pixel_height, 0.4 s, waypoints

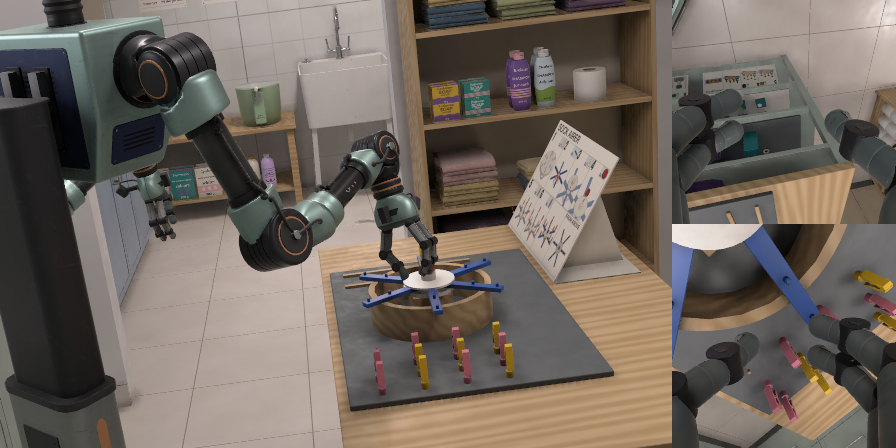R 75 631 1662, 21 94 -26, 81 -31 -50, 32, tips 0 -25 145, 12 24 146, -12 23 146. L -465 614 2075, 16 97 19, 4 -20 98, 54, tips 0 36 145, 12 -35 147, -12 -35 146. Base. Camera 789, -4 30 95, 99 12 0

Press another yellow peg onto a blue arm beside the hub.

R413322114489502507499t500500500i500500500m500500500 L169225175500500500501t500500500i500500500m500500500 B500500500
